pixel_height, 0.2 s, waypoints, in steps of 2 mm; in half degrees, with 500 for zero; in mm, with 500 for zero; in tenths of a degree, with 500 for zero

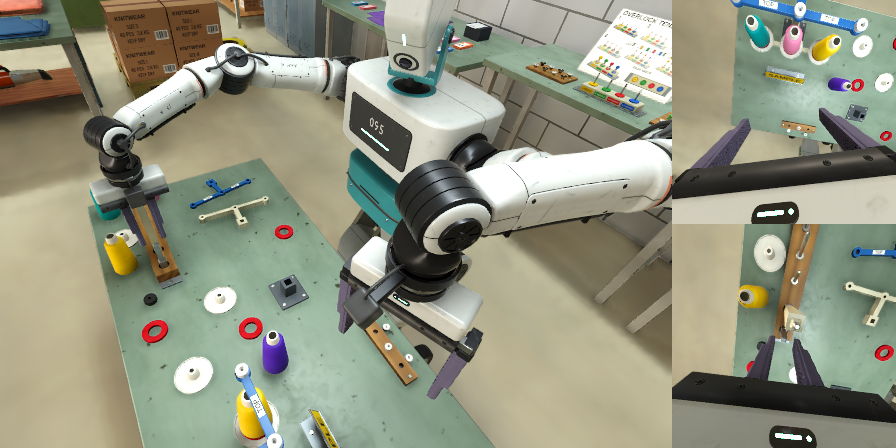R -387 629 575, 0 100 0, 81 0 58, 33. L 98 451 221, 0 100 0, -79 0 61, 128. Base. Camera 1499, 4 70 71, 100 -6 0

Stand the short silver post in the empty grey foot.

R151236432500506500500 L388351524 B500500500
